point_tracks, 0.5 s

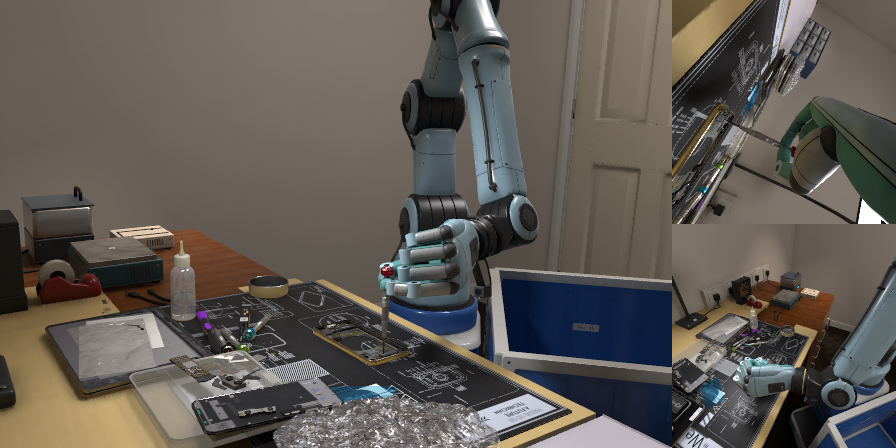R 56 78 847, -98 16 -8, 11 20 -97, 0, tips 21 45 127, 22 64 130, 8 53 75, -12 51 67, -26 49 61. Camera 361, 2 -98 -21
0: (463.0, 266.2, 0.856)
1: (375.2, 279.0, 0.857)
2: (377.8, 283.3, 0.837)
3: (0.021, 0.045, 0.127)
4: (0.022, 0.064, 0.130)
5: (0.008, 0.053, 0.075)
6: (-0.012, 0.051, 0.067)
7: (-0.026, 0.049, 0.061)

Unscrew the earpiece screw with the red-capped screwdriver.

0: (446.3, 258.3, 0.900)
1: (373.3, 281.0, 0.852)
2: (381.8, 284.8, 0.836)
3: (0.023, 0.058, 0.120)
4: (0.025, 0.050, 0.120)
6: (-0.012, 0.052, 0.066)
7: (-0.025, 0.049, 0.061)
